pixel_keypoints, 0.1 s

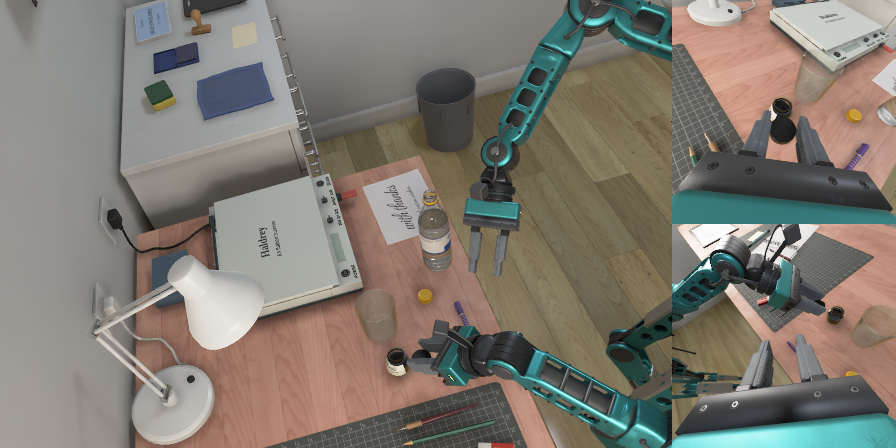R 273 80 1228, -13 99 0, -93 -12 35, 34. L 158 243 1247, -58 15 80, 53 -68 51, 36. Camera 1919, -19 -67 -72

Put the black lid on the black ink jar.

R656467500 L630695498585688491580701506
